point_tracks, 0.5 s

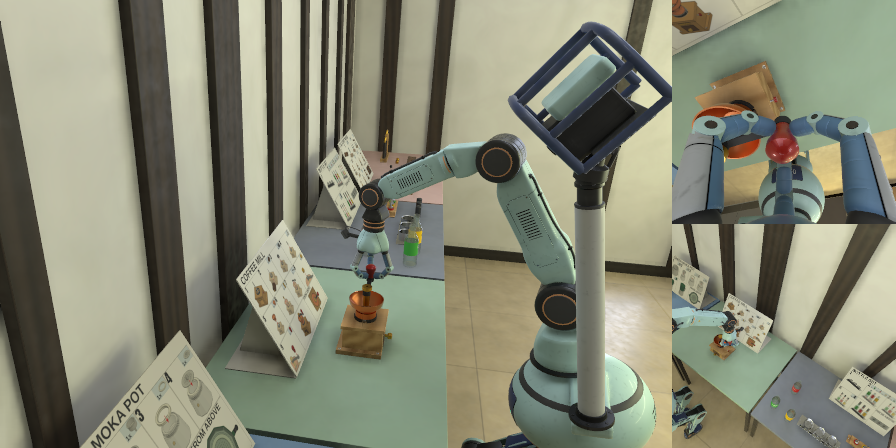R 101 153 1524, -3 93 36, 87 -15 47, 17, tips 0 -18 131, 14 7 132, -13 8 132. Base. Camera 855, 3 -93 -36
0: (372.2, 237.6, 1.481)
1: (364.5, 277.4, 1.516)
2: (375.3, 274.8, 1.533)
3: (0.000, -0.018, 0.131)
4: (0.014, 0.007, 0.132)
5: (-0.013, 0.008, 0.132)
base: (0.000, 0.000, 0.000)

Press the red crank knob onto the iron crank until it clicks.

0: (372.1, 237.8, 1.482)
1: (360.4, 278.5, 1.510)
2: (379.2, 273.9, 1.540)
3: (0.000, -0.030, 0.133)
4: (0.026, 0.015, 0.133)
5: (-0.026, 0.015, 0.133)
